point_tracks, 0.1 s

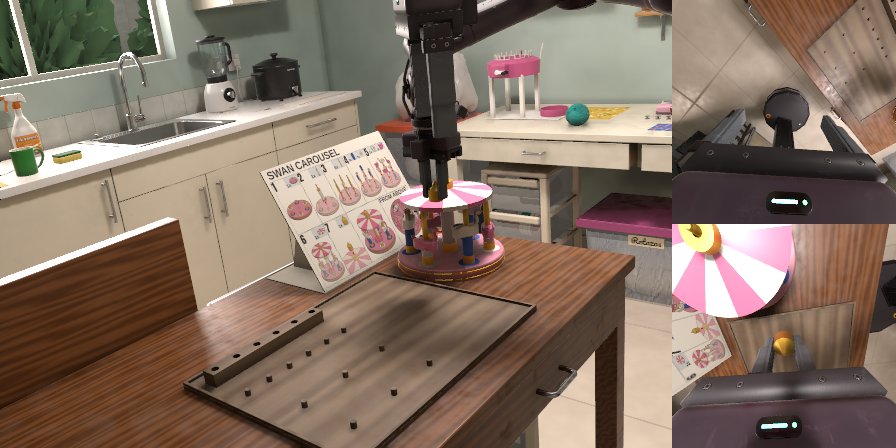R 197 -63 1310, 12 94 31, 69 14 -71, 27. L 94 -107 633, 13 94 31, -1 -31 95, 110. Base. Camera 586, -13 -94 -31
0: (429.3, 131.6, 1.273)
1: (424.9, 189.9, 1.326)
2: (443.5, 192.4, 1.293)
10: (421.8, -19.7, 0.596)
11: (423.4, 103.0, 0.695)
12: (444.2, 123.2, 0.571)
base: (0.000, 0.000, 0.000)

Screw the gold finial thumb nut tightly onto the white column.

0: (431.8, 120.0, 1.316)
1: (429.1, 177.0, 1.367)
2: (443.7, 178.8, 1.340)
10: (422.0, -20.0, 0.596)
11: (423.4, 102.8, 0.695)
12: (444.3, 122.9, 0.571)
